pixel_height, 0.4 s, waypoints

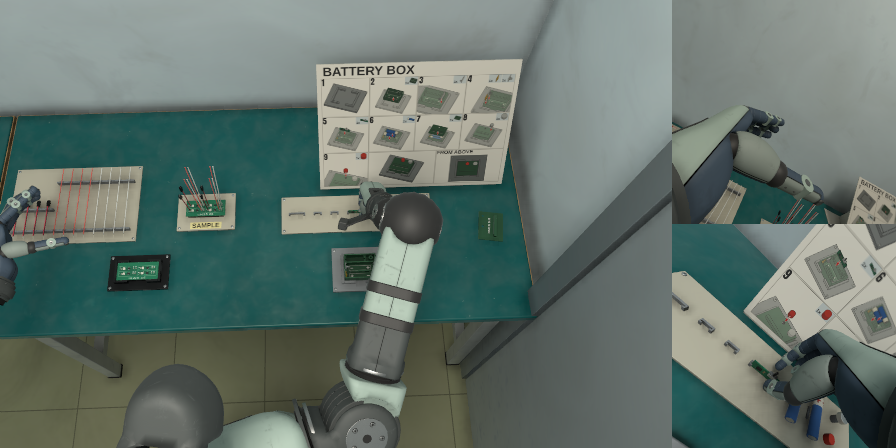R 63 1251 586, -17 99 -1, -4 0 100, 8, tips 12 25 104, 13 54 105, 6 37 62, -8 34 55. L -453 892 402, 80 9 59, 58 13 -80, 81, tips 13 10 103, 18 -89 104, 3 -89 105, -11 -90 102. Base. Camera 1279, 0 92 40, 100 0 0

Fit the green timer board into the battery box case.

R360208025500500500499t500500500i500500500m500500500r500500500 L046216388500500500500 B500500500
